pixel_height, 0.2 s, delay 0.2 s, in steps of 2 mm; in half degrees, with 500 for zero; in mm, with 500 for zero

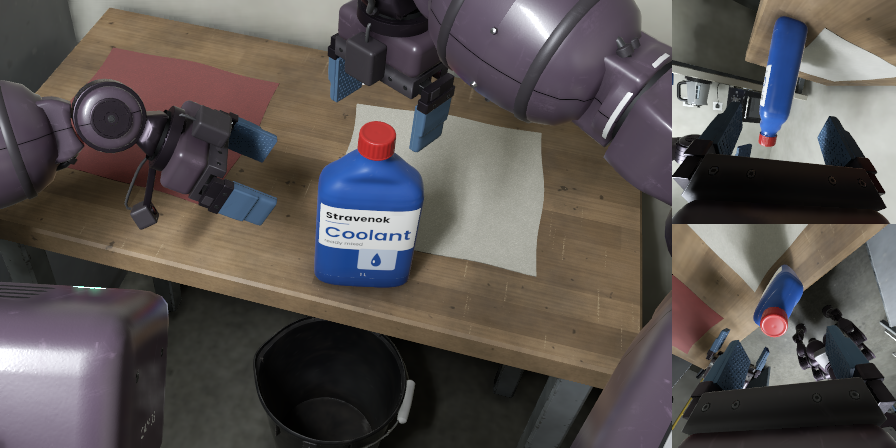R 75 488 609, 1 100 0, 72 -1 -69, 94. L -52 608 630, 88 47 2, -5 4 100, 94. Camera 1519, 4 73 68, 100 -5 0

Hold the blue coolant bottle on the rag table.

R376094513501536499500 L275187445505506494500
